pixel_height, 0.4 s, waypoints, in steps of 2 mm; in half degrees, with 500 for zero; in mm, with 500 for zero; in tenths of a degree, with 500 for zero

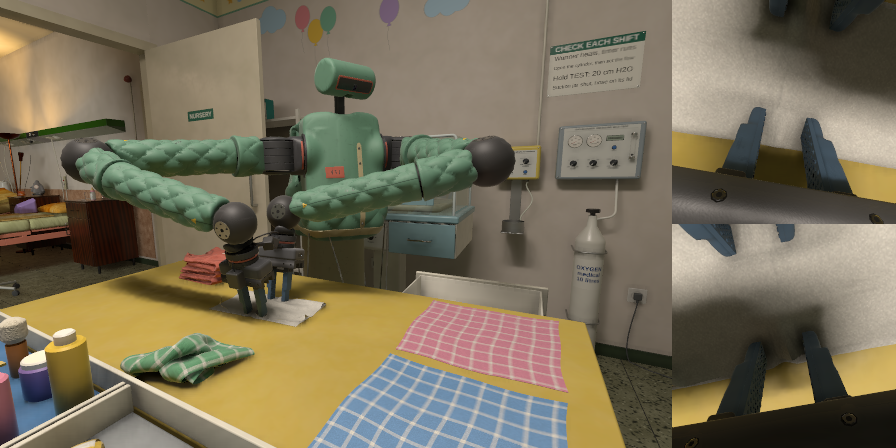R -191 307 733, 9 98 19, 90 0 -44, 32. L -152 308 816, -9 98 -18, -90 0 44, 32. Base. Camera 1143, 0 16 99, 100 2 0

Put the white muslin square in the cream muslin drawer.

R254309417500501500490 L277296416500500500491 B500500500
